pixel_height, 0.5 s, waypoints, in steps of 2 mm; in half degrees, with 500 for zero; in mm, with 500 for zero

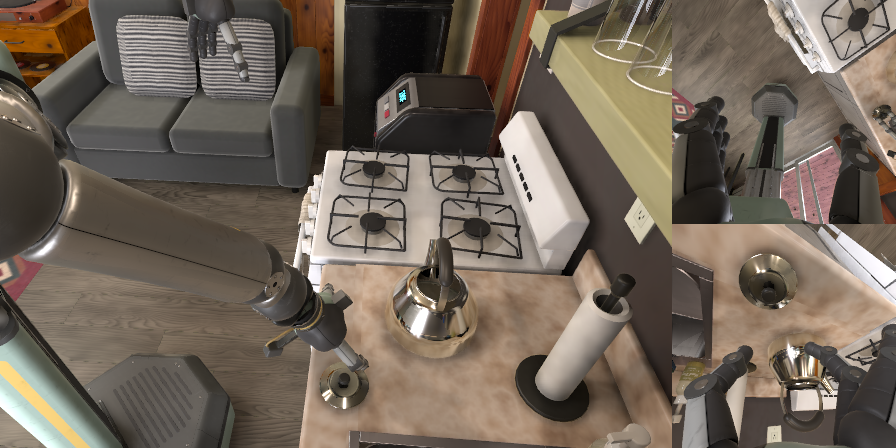R 22 658 415, 42 88 23, -46 -2 89, 60, tips 0 -46 145, 23 102 129, 0 32 147, -23 102 129. L -227 362 866, 0 100 0, 68 0 -73, 126, tips 0 76 145, 23 -74 147, 0 -74 147, -23 -74 147. Camera 1640, 0 68 73, 100 0 0

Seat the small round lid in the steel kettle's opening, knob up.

R332370466518494465483t500511500i500500500m500495500r500500500 L221061639500500500500
